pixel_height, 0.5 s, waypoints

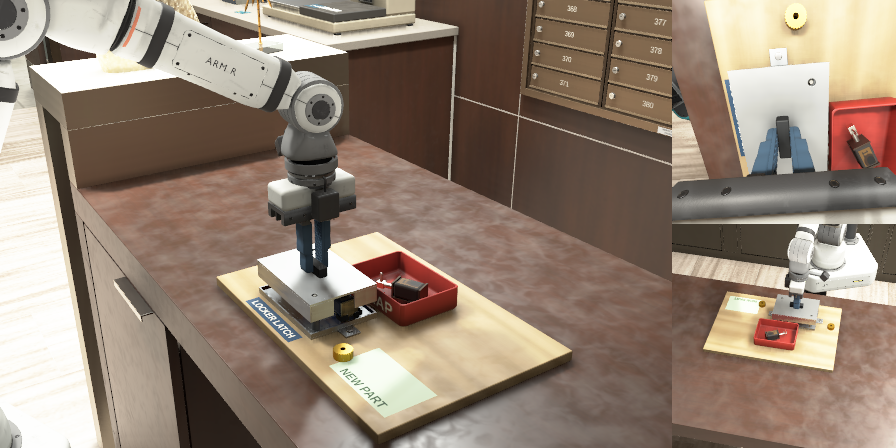R -39 475 948, 0 100 0, 85 0 52, 13. Camera 560, -1 40 91, 100 2 0

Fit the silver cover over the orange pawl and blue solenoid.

R313270069500501500487
